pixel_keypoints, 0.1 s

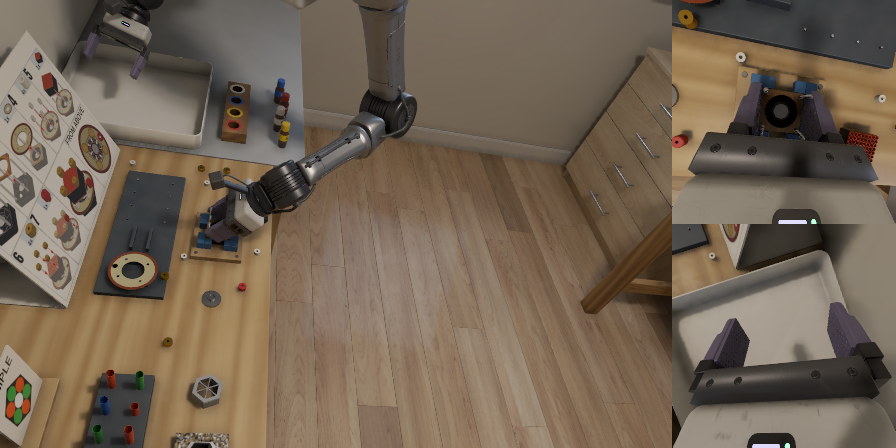R -506 -365 1199, -40 92 -3, -90 -39 -20, 94. L -238 -2 1059, -83 41 38, -6 -74 67, 49. Base. Camera 1657, 23 -66 -71

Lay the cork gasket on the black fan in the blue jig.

R299187500 L427458500382475505380520495 B500500500
